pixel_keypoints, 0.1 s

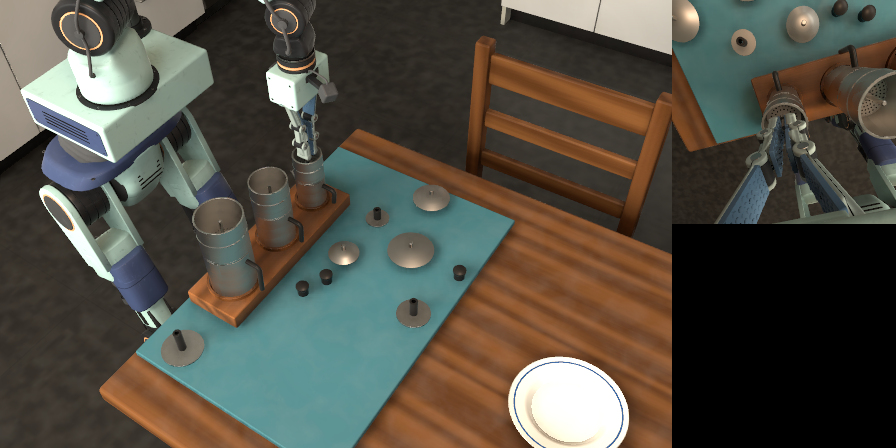R -53 -140 1375, 6 68 73, -58 62 -53, 5. Base. Camera 1090, -7 -67 -74

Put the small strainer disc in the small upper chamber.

R465317510474391508468400510
